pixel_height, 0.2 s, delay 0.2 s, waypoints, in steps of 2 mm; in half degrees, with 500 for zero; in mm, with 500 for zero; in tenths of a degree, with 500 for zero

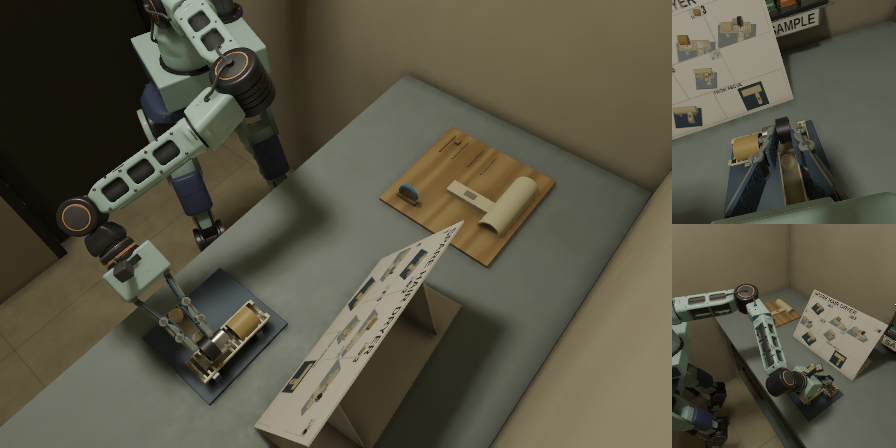R -289 848 365, 60 62 -51, -65 0 -76, 21. Base. Camera 1770, -4 82 58, 100 5 0

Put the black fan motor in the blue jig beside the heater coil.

R196335457500500500492 B500500500
